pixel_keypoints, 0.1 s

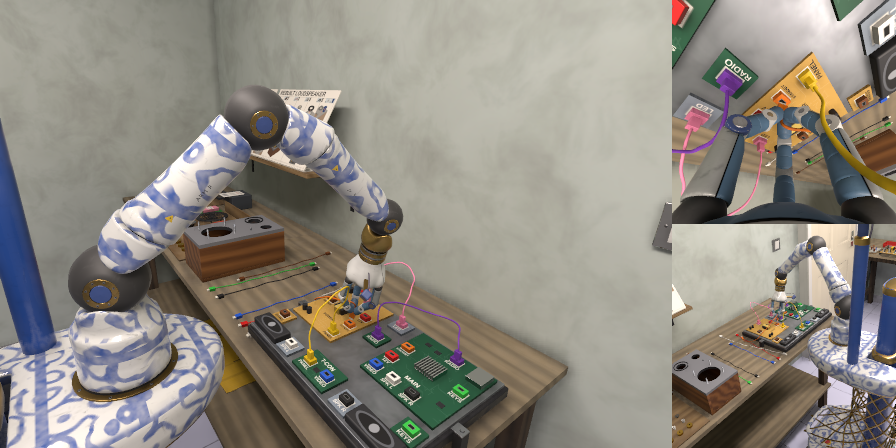R 43 196 895, -22 84 50, -79 -45 41, 1, tips 0 -9 147, 7 4 146, -8 5 147. Base. Camera 588, 2 -94 -33

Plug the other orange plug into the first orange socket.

R531569502519628506514623502t500501500i498500499m504497498 B500500500
